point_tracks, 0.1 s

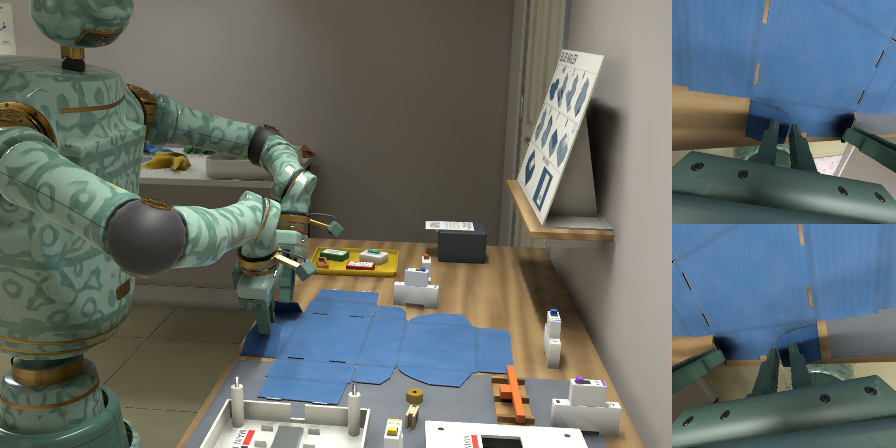R -118 167 1280, 4 83 55, -17 55 -82, 16. L -93 136 1405, -7 100 -7, -16 -8 -98, 16. Base. Camera 533, 1 -97 -25
0: (258.9, 264.4, 1.214)
1: (268.2, 314.1, 1.294)
2: (262.9, 327.9, 1.265)
10: (289.7, 231.6, 1.413)
11: (282.9, 295.5, 1.387)
12: (287.3, 295.3, 1.422)
base: (0.000, 0.000, 0.000)

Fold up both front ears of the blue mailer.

0: (259.0, 275.5, 1.225)
1: (269.5, 321.3, 1.310)
2: (264.5, 335.9, 1.281)
10: (288.5, 242.6, 1.412)
11: (281.2, 306.3, 1.380)
12: (285.6, 306.7, 1.416)
